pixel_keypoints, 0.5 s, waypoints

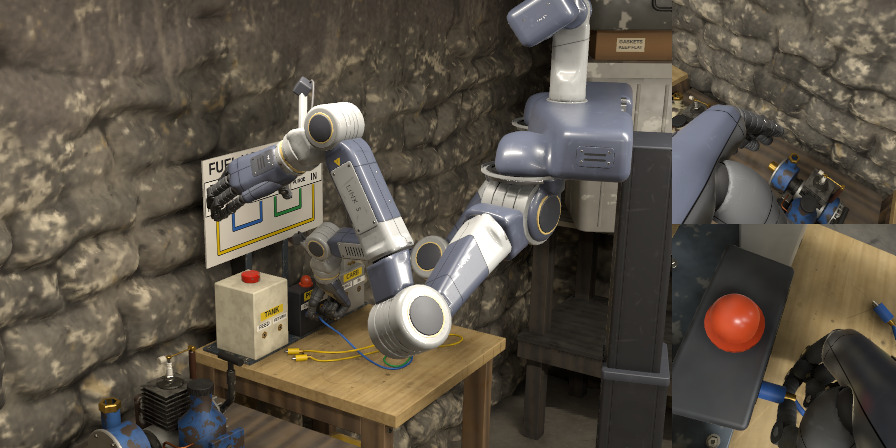R -49 234 2288, -43 89 18, 66 17 73, 0, tips 16 40 104, 19 54 107, 6 45 63, -10 43 57, -22 41 51. L -137 -44 1560, -10 48 87, 98 -9 17, 96, tips 15 12 123, 21 -106 124, 4 -106 125, -13 -107 122, -28 -104 102. Base. Camera 907, 0 -96 -28

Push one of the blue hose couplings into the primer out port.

R499578500474642500479643500t504517489i504480486m500500500r500500500l501500501 L417398500450453500379463500 B500500500
